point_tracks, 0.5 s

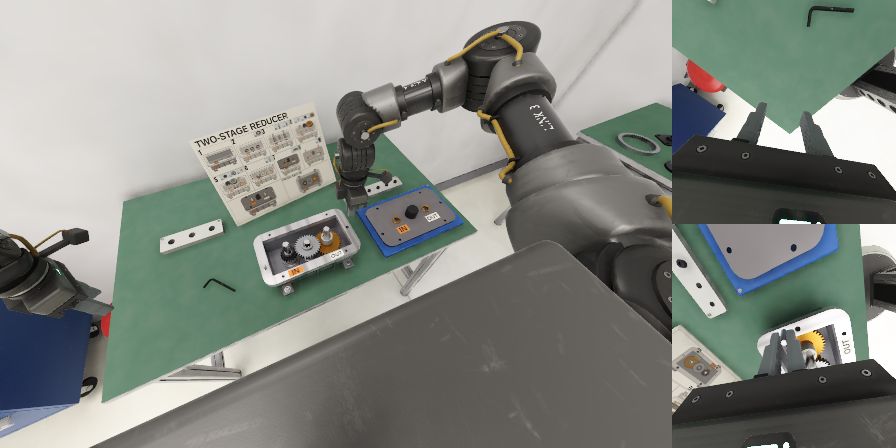R 43 -42 671, 0 56 83, 26 80 -54, 9. L -496 160 466, 1 57 82, 81 47 -33, 48. Base. Camera 667, 0 -57 -82
0: (352.0, 180.4, 0.572)
1: (348.0, 205.5, 0.679)
2: (350.8, 212.9, 0.664)
10: (32.1, 279.1, 0.368)
11: (104.2, 309.8, 0.455)
12: (89.3, 290.7, 0.478)
base: (0.000, 0.000, 0.000)

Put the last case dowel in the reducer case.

0: (349.6, 186.1, 0.556)
1: (346.4, 212.2, 0.661)
2: (348.4, 217.5, 0.650)
10: (32.5, 278.9, 0.368)
11: (104.3, 309.7, 0.455)
12: (89.4, 290.6, 0.478)
